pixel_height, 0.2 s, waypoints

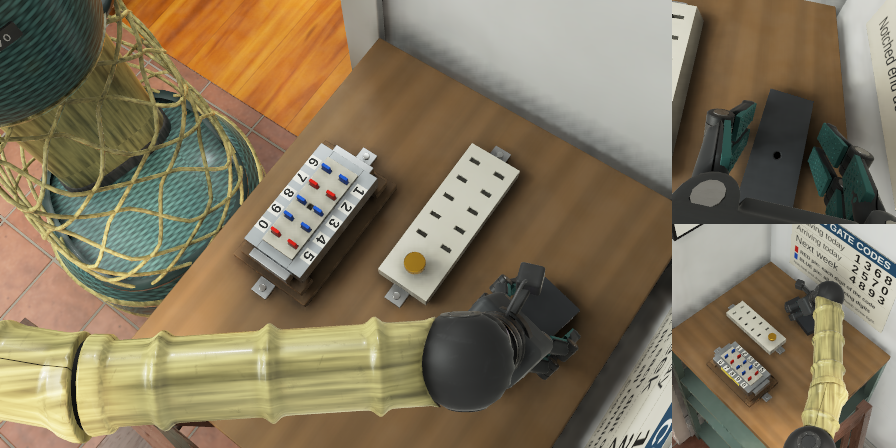R 135 824 186, 41 85 33, 65 -1 -76, 72. Camera 858, -11 93 36, 99 11 0

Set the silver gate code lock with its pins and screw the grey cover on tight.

R531321034501501499473
